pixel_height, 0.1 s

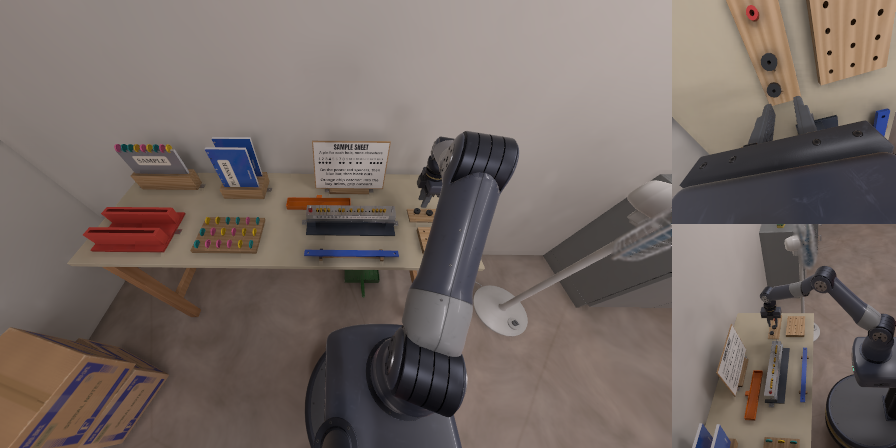R 336 626 601, 0 100 -1, -1 -1 -100, 29. Base. Head 0 52. Camera 723, 0 79 61, 100 0 0

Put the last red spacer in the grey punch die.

R434202084500500499500 B500500500 E499500
